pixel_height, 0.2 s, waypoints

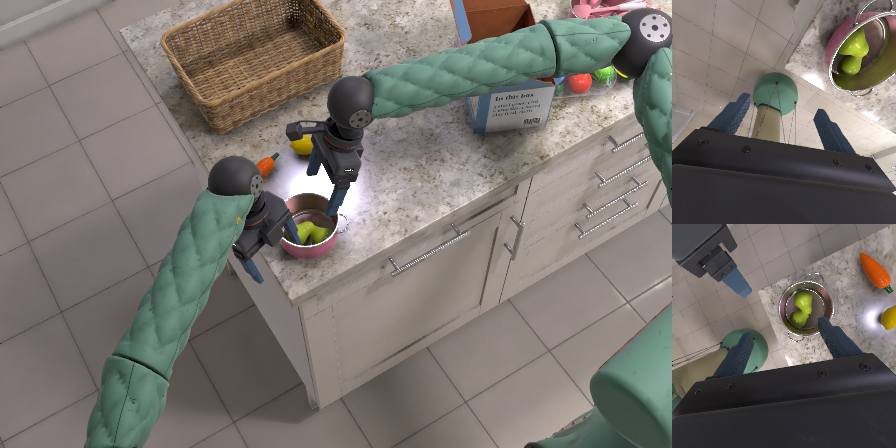R -85 1300 865, -30 93 -20, -36 8 93, 90. L -171 1340 749, 22 97 -13, 65 -5 75, 90. Camera 1500, -4 85 52, 100 5 0

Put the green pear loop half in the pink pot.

done
